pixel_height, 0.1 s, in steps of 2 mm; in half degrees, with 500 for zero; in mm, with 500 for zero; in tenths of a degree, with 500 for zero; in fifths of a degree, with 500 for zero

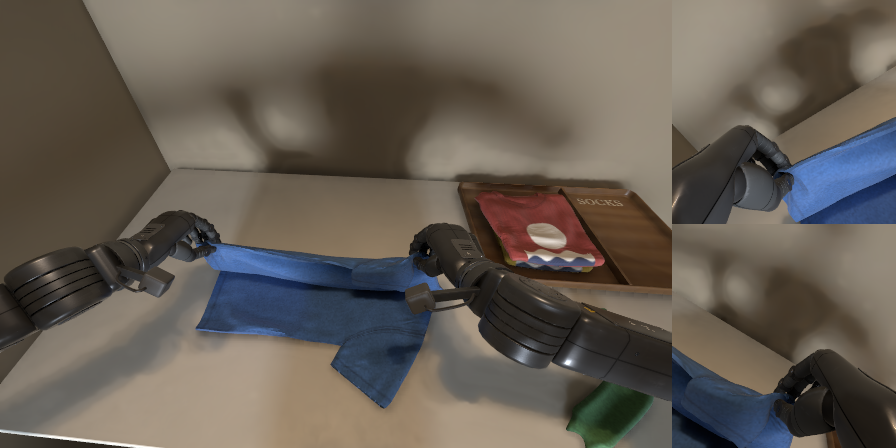R 142 409 303, -18 90 40, 2 -40 92, 0, tips 16 45 122, 22 59 126, 4 57 124, -12 52 122, -27 54 109. L -234 411 333, 24 90 36, -13 40 -91, 0, tips 17 -47 121, 21 -59 126, 4 -54 124, -12 -51 122, -28 -53 109. Base. Head 6 41. Camera 1329, -1 72 69, 100 1 0

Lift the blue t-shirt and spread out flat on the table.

R417258460t502517493i498484494m501496498r500500500l500500500 L210246459t502485493i500516494m500502499r500500500 B500500500 E501500
